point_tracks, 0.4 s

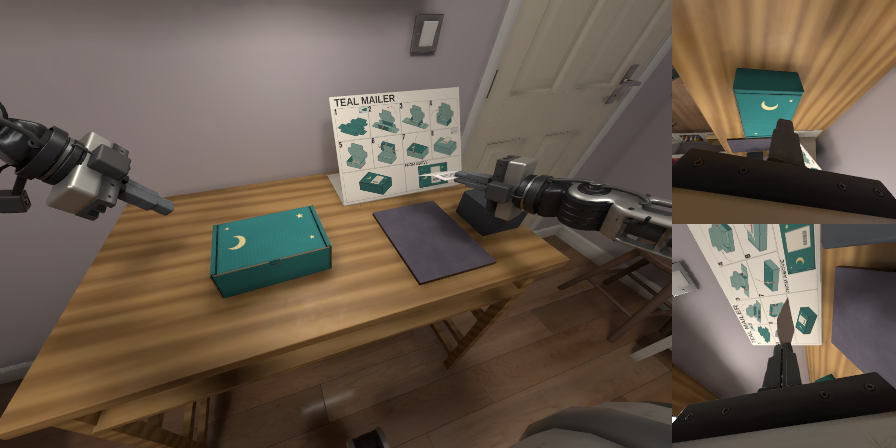R 279 -104 528, -54 -37 76, 7 88 47, 0. L -294 -30 405, 41 39 83, -30 -80 52, 0. Base. Head -17 41. Camera 434, 0 -75 -66
0: (521.9, 190.3, 0.437)
1: (461.4, 171.7, 0.523)
2: (459.8, 180.5, 0.533)
10: (68.8, 163.7, 0.306)
11: (163.1, 201.1, 0.410)
12: (162.1, 210.1, 0.400)
base: (0.000, 0.000, 0.000)
head: (-0.299, 0.722)

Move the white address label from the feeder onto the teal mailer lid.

0: (509.7, 186.2, 0.435)
1: (450.8, 169.1, 0.522)
2: (449.5, 178.0, 0.532)
10: (68.6, 163.7, 0.306)
11: (163.0, 201.1, 0.410)
12: (162.0, 210.1, 0.400)
head: (-0.297, 0.722)
